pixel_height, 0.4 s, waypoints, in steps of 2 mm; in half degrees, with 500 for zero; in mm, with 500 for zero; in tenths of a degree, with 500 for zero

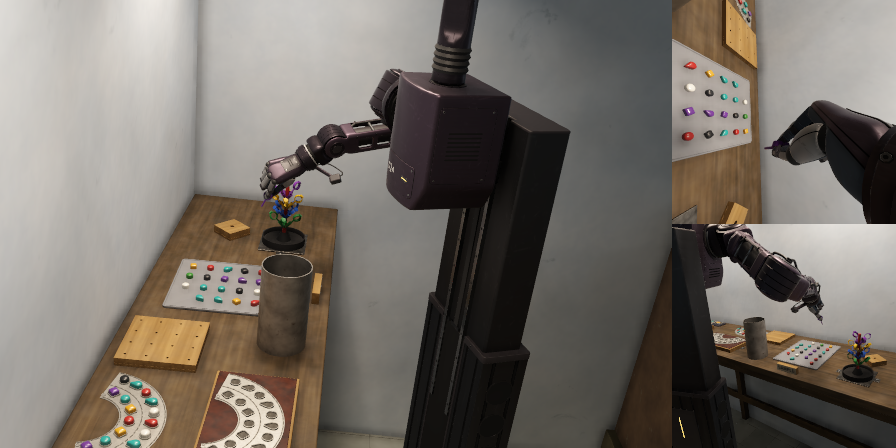R -94 682 1667, -43 85 32, -74 -12 -66, 0, tips 12 33 105, 14 42 105, 5 37 58, -8 35 51, -18 34 46. Base. Camera 1740, 4 41 91, 100 -10 0

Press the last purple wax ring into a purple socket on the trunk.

R301183525540506508500t500506498i501495499m500500500r500500500l500500500 B500500500
